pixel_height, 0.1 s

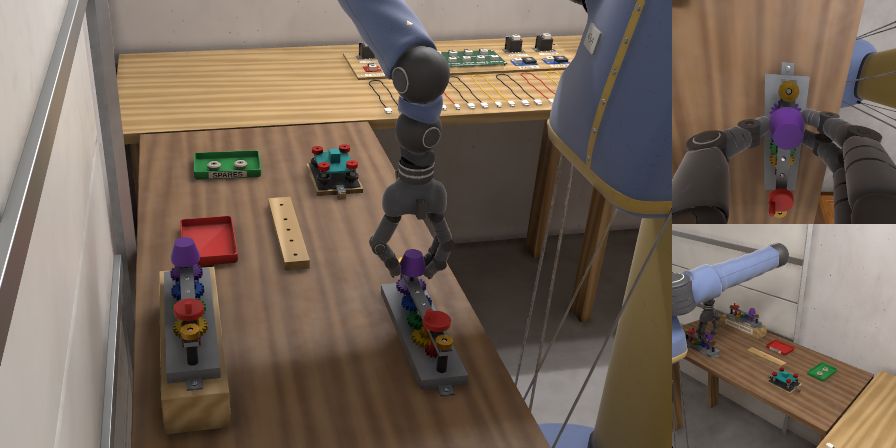R 150 813 1268, 2 100 1, 98 -2 19, 36, tips 0 -28 176, 15 31 178, -15 30 178. Base. Camera 915, 1 50 87, 100 -2 0

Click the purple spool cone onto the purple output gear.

R410265100500500500485t500539480i500467487m500466486 B500500500
